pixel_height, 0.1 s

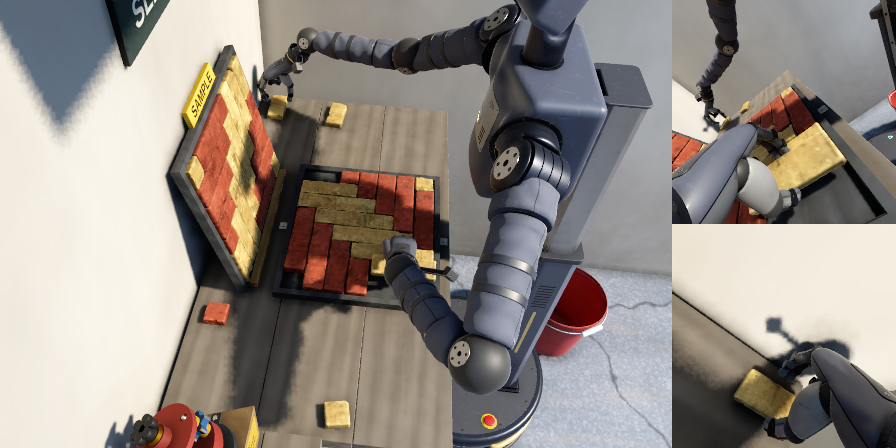R -159 1136 1524, 3 100 0, -99 3 12, 57, tips 15 11 125, 24 83 126, 6 83 126, -10 40 66, -21 39 59. L 183 1126 862, 3 97 23, -11 23 -97, 44, tips 14 -17 124, 23 -76 125, 6 -76 125, -10 -42 56, -22 -42 51. Base. Camera 1176, 2 75 66, 100 -2 0

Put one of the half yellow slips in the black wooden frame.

R276100025500500500499t500500500m500500500r500500500l500500500 L402267044500500500486t504459485i498521495m499521493r499500500l501501501 B500500500
